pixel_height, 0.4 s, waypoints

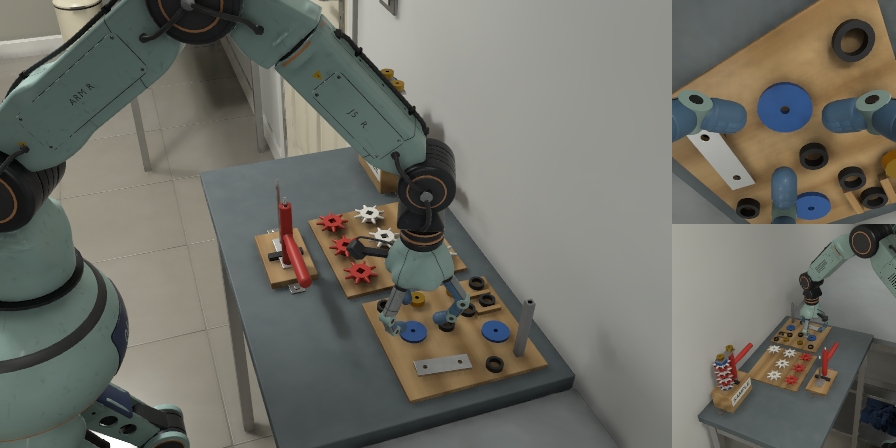R 114 728 721, 1 100 0, 68 0 73, 51, tips 0 -33 134, 29 17 134, -29 17 135. Base. Camera 771, 0 61 79, 100 0 0

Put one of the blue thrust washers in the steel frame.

R412331009t500500501i499500500m500500499 B500500500
